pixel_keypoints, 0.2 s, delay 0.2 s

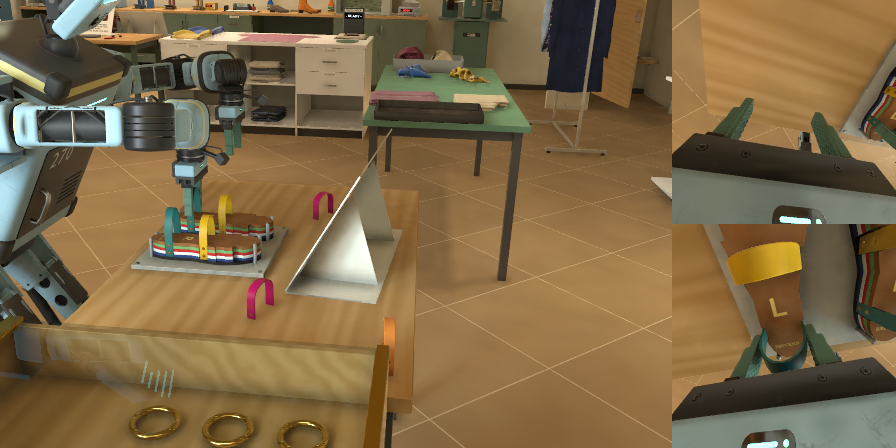R -352 -43 1676, -3 93 35, -11 35 -93, 57. L -286 -215 1901, -1 94 34, -10 34 -93, 81. Base. Camera 636, 2 -93 -35

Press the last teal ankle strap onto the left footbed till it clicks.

R357409501362472498354484505 L396320500 B500500500
